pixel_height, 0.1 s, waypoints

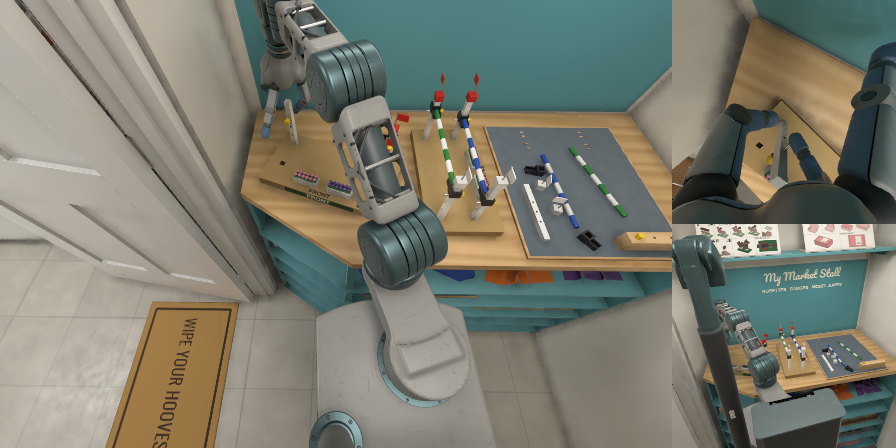R -133 538 687, -5 99 11, 93 9 -36, 26, tips 0 -23 157, 124 0 138, 0 23 158, -124 0 138. Base. Camera 674, 0 87 50, 100 0 0

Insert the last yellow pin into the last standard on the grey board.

R287104136500500500501i499500500r500500500
